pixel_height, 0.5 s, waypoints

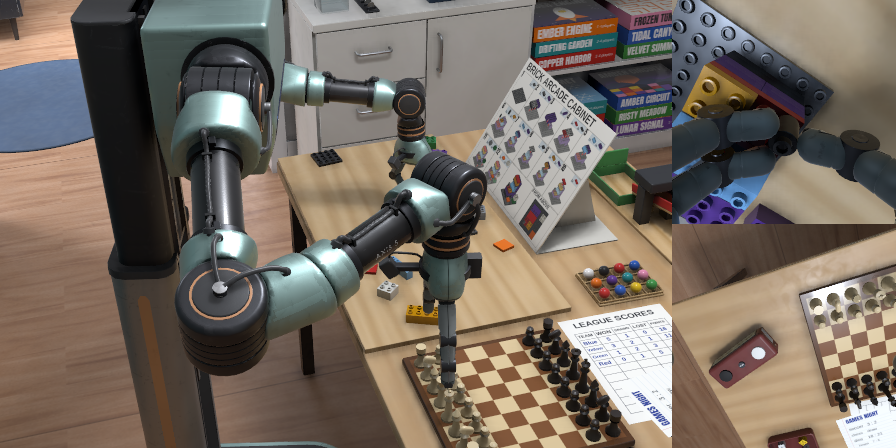R 114 782 930, 0 100 0, 0 0 100, 126, tips 0 -75 146, 12 74 147, -12 74 147. L 141 1033 1713, 7 100 -6, -76 9 65, 10, tips 0 16 130, 12 -11 130, -12 -12 131. Base. Camera 1107, -2 54 84, 100 3 0

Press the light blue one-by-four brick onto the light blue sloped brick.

R441337326500500500500 L411199095499466502517t500507500i500490500m500491500 B500500500
